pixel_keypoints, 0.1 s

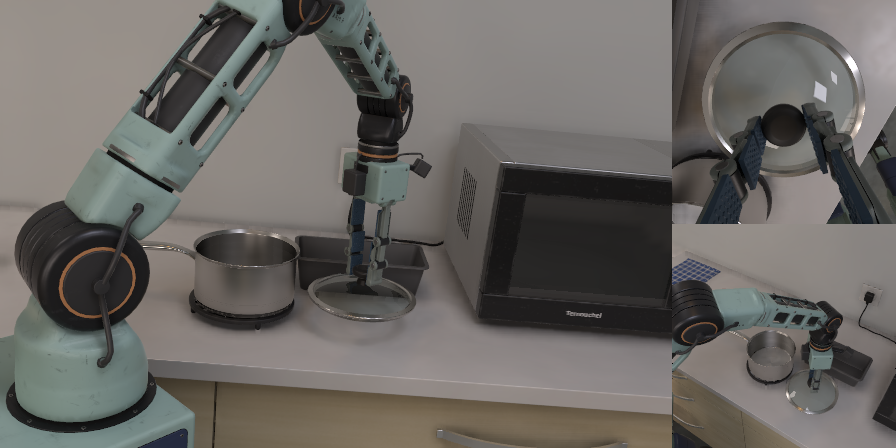R 47 69 1179, -9 95 31, 59 30 -75, 39. Camera 537, 9 -95 -31

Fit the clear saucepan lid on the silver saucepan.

R538407486521508484540522489
